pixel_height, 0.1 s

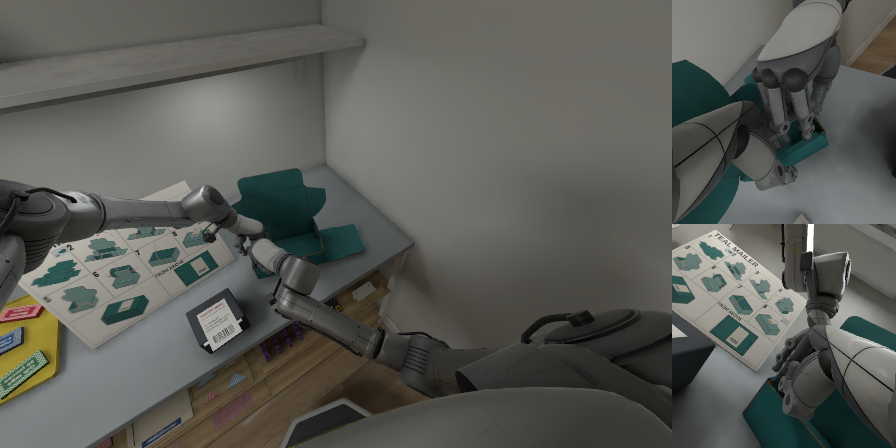R -248 637 427, -42 84 35, -65 -55 53, 0, tips 23 48 87, 18 52 135, 7 47 80, -10 43 72. L -270 653 471, -18 98 -7, -93 -19 -30, 34, tips 14 -25 134, 25 -77 136, 7 -75 135, -11 -44 71. Base. Head -19 48. Camera 722, 0 74 67, 100 0 0

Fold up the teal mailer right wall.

R256262068498501497500t500500501i502491496m500500499r500500501 L250245099504500486499t500500500i500501500m500500500r500500500 B500500500
